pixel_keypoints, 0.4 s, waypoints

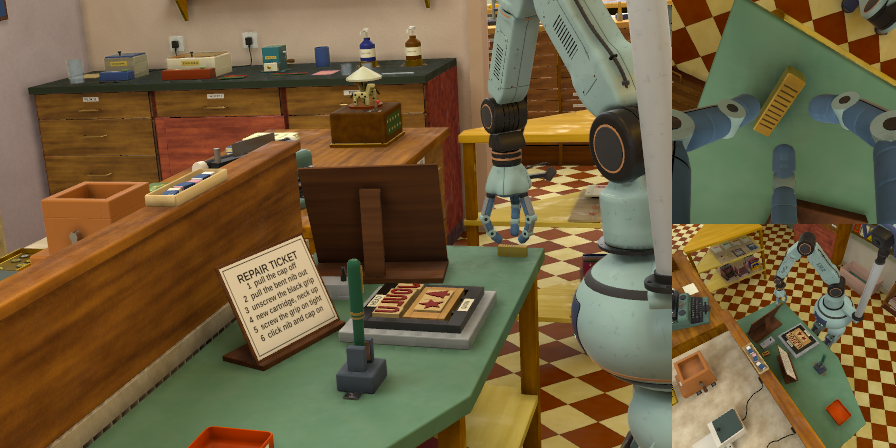R 361 21 2089, 11 96 28, -36 30 -88, 40, tips 0 -28 147, 24 14 146, -24 14 147. Base. Camera 650, -8 -96 -26

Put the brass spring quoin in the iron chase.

R670444503676520505669535502t500501500i500500500m500500500
